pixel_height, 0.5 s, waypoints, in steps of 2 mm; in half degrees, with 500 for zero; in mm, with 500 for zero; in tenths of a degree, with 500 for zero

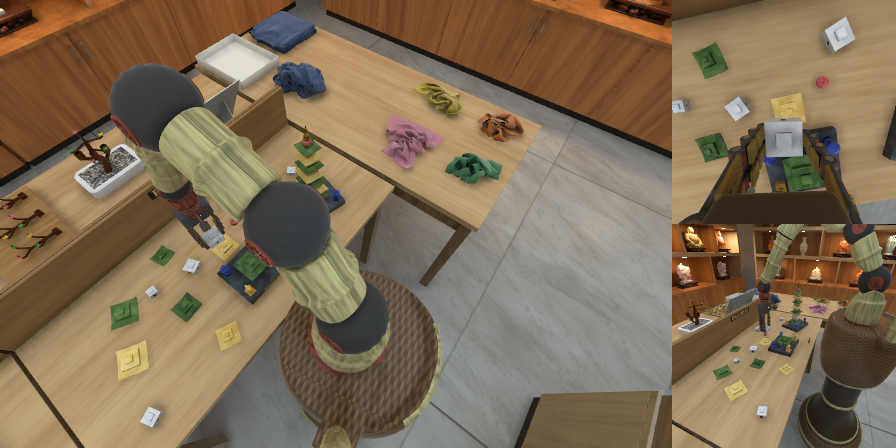R -407 906 473, 1 100 0, 72 0 69, 54. Base. Camera 1829, 0 87 50, 100 0 0

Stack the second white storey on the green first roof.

R224241464501581499490 B500500500
